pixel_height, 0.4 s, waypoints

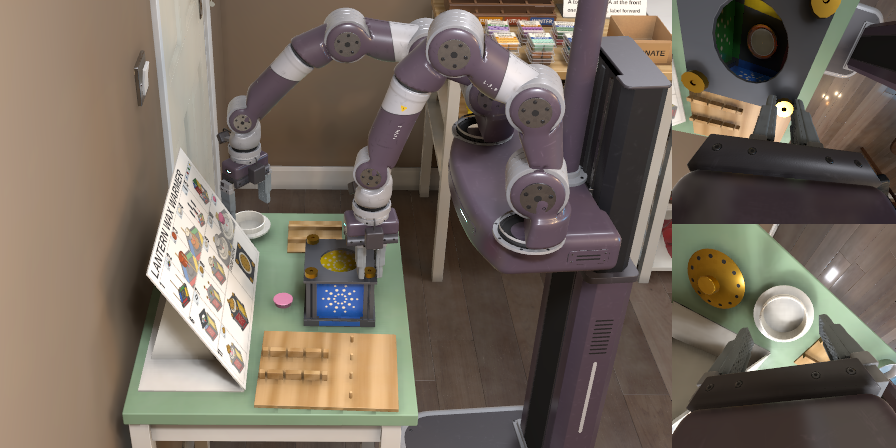R -179 1143 1755, 0 100 0, 68 0 73, 92. L 78 1080 1440, 1 100 0, 99 -1 13, 23. Base. Camera 1213, 1 56 83, 100 -1 0

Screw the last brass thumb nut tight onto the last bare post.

R246204070 L368268133501603500492 B500500500
